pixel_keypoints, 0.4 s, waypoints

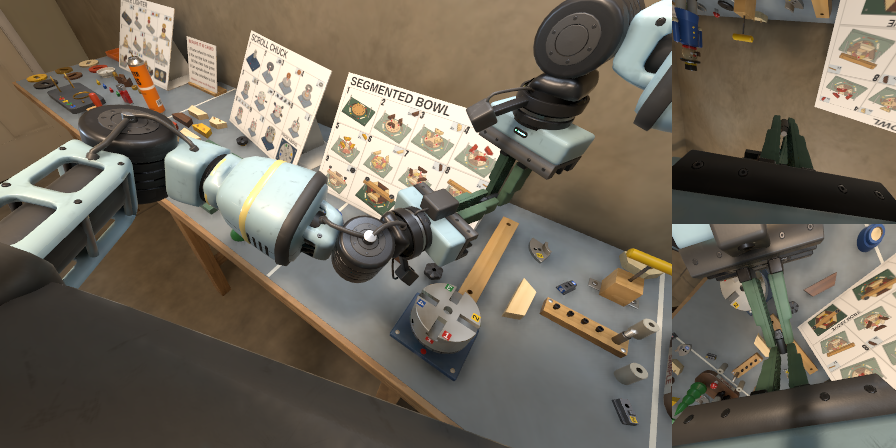R 244 -47 443, 0 67 74, -44 -67 60, 11. L 218 -33 439, 90 -32 31, -44 -68 59, 11. Base. Head 19 48. Camera 555, 0 -67 -74

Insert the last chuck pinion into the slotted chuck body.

R702340499666459507656446492 L580504500634451511657481488 B500500500 E499500
